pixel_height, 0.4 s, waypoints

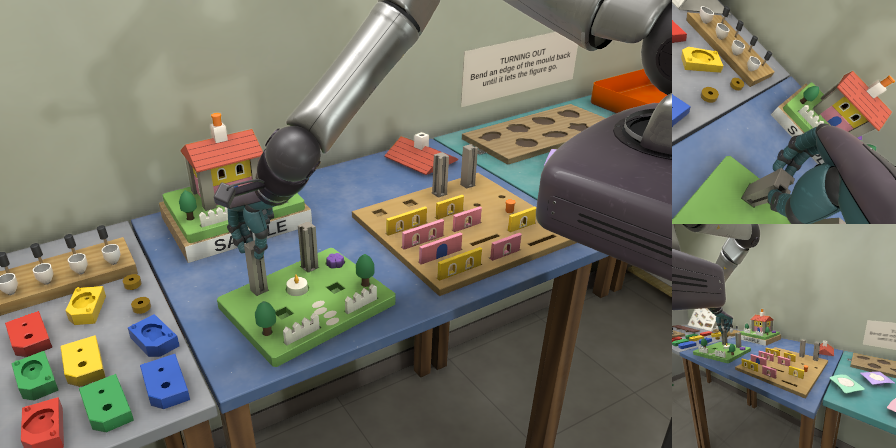R -165 577 874, -1 100 0, -66 -1 75, 18, tips 15 30 124, 24 63 125, 6 62 125, -10 43 57, -22 41 52. Base. Camera 671, -2 52 85, 100 4 0

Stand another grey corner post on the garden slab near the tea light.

R251250087500500500485t499507499i499496499m500496499r500500500l500500500 B500500500
